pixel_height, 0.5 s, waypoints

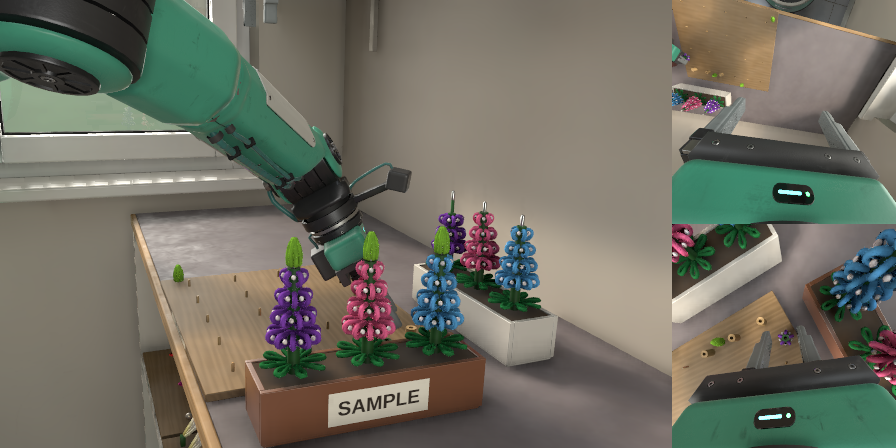R 70 292 716, 51 86 1, 3 0 -100, 38. L -128 -73 1094, 0 100 0, -39 0 92, 110. Base. Camera 358, 1 25 97, 100 -2 0

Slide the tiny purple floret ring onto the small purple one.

R387337032 L259017431
